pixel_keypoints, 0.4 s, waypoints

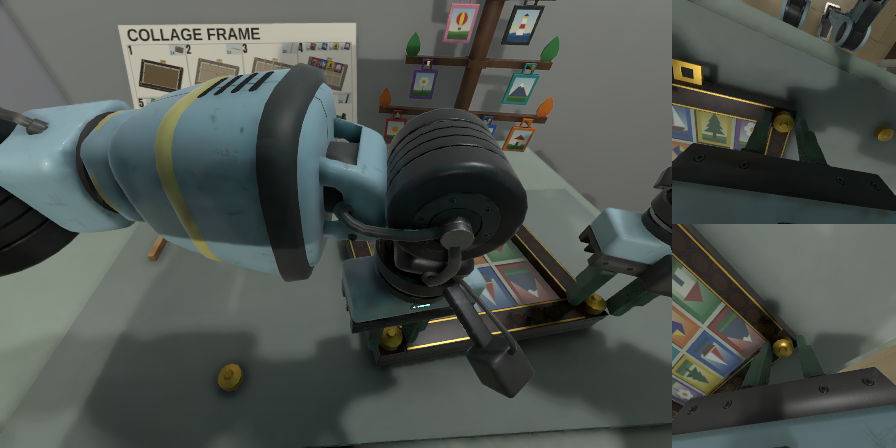R 330 95 343, 0 71 70, 94 24 -24, 34. L 63 125 310, -1 72 70, -98 12 -14, 34. Base. Camera 372, 0 -71 -70

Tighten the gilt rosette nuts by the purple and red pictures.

R843514500749627449767595550 L574569502545694456560632544 B500500500
